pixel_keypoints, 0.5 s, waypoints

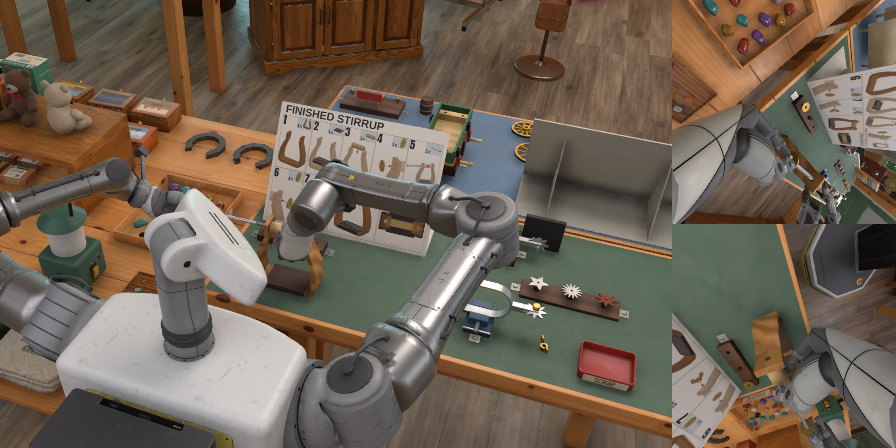R -103 15 1603, -32 -28 91, -14 96 25, 7, tips 16 36 133, 17 69 135, 7 48 68, -11 47 60. L -276 -23 1649, 97 15 -17, -7 -53 -85, 0, tips 17 -40 133, 18 -62 135, 7 -48 68, -11 -47 60. Base. Camera 1183, 3 -78 -63

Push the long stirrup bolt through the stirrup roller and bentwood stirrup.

R467534499452502500451514499t500538481i509453472m500500500 L328473499377481499379488499t500462479i510546468m500501500r500500500 B500500500
